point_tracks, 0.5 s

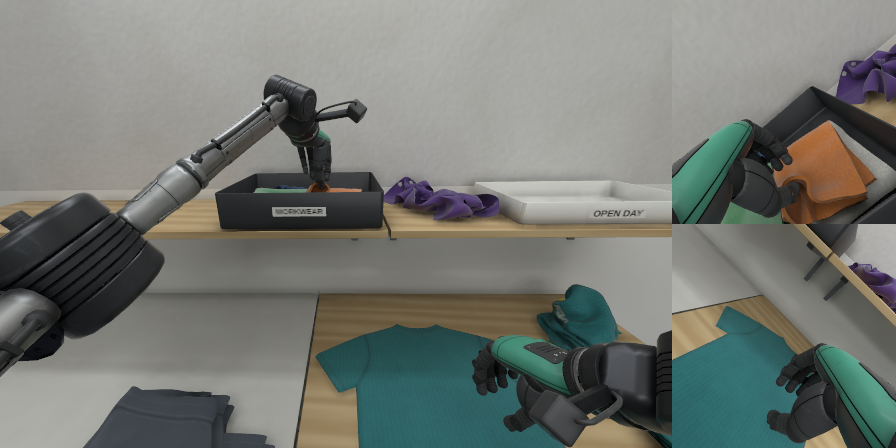R 221 243 369, -2 88 47, -23 -46 86, 30, tips 15 24 125, 21 69 125, 4 69 126, -13 70 121, -28 72 109. L -30 -102 615, 6 79 60, -14 61 -78, 22, tips 15 -29 124, 21 -65 125, 4 -66 125, -13 -64 122, -28 -66 109. Base. Head 8 12. Camera 1339, -2 -94 -33
0: (529.3, 341.6, 0.312)
1: (512.0, 421.2, 0.348)
2: (484.7, 383.5, 0.390)
3: (0.015, 0.024, 0.125)
4: (0.021, 0.069, 0.125)
5: (0.004, 0.069, 0.126)
6: (-0.013, 0.070, 0.121)
7: (-0.028, 0.072, 0.109)
10: (316.6, 124.6, 0.543)
11: (320.3, 182.7, 0.599)
12: (323.5, 174.0, 0.632)
13: (0.015, -0.029, 0.124)
14: (0.021, -0.065, 0.125)
15: (0.004, -0.066, 0.125)
16: (-0.013, -0.064, 0.122)
17: (-0.028, -0.066, 0.109)
base: (0.000, 0.000, 0.000)
head: (0.139, 0.209)

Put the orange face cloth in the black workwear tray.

0: (529.4, 341.6, 0.312)
1: (512.1, 421.3, 0.347)
2: (484.7, 383.4, 0.390)
3: (0.015, 0.025, 0.125)
10: (328.7, 118.6, 0.542)
11: (331.5, 175.3, 0.607)
12: (333.2, 167.8, 0.633)
13: (0.015, -0.035, 0.123)
14: (0.021, -0.060, 0.125)
15: (0.004, -0.062, 0.124)
16: (-0.013, -0.060, 0.122)
17: (-0.028, -0.062, 0.109)
head: (0.138, 0.212)
